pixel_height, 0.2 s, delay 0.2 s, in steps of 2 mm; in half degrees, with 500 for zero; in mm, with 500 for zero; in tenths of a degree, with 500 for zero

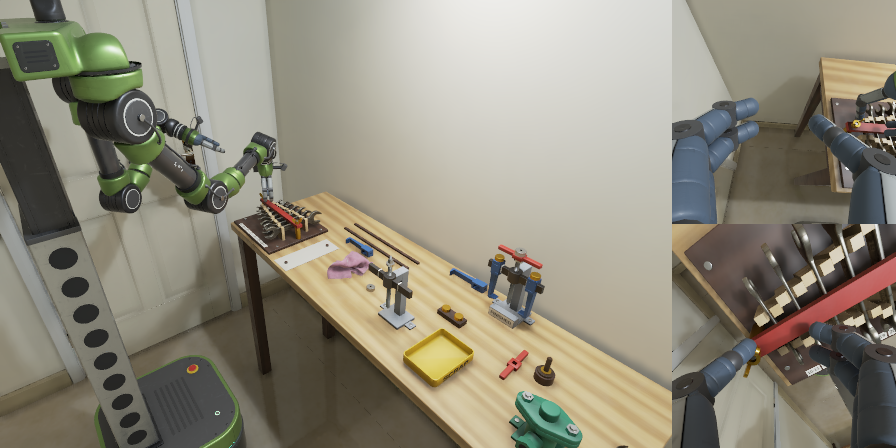R -284 724 1497, 0 100 -8, 19 -8 -98, 48, tips 0 -34 146, 12 31 147, -12 30 146. L -488 567 1617, 66 58 49, 59 0 -80, 45, tips 0 32 145, 12 -31 146, -12 -30 146. Base. Camera 1679, -1 50 87, 100 2 0

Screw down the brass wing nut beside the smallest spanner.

R260196477500500500496t500503499i500501500m500500500 L217147556500500500500t500500500i500499500m500500500 B500500500
